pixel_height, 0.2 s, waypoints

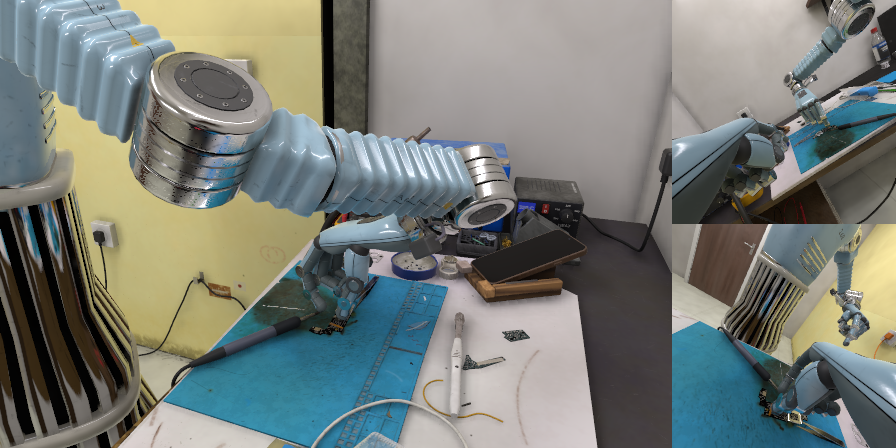R -8 345 552, -6 99 -8, -84 -1 54, 0, tips 16 72 127, 17 105 127, 7 69 81, -9 63 72, -20 61 62. L -167 264 782, 10 97 -23, -91 18 37, 0, tips 34 -119 85, 32 -167 127, 6 -62 69, -9 -58 63, -21 -57 57. Camera 378, 0 39 92, 100 1 0

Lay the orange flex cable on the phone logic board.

R331281067500500500500t500500500i500500500m500500501r500500500l500501500 L237189115500499501500t500500500i500500500m500500500r500500500l501500500
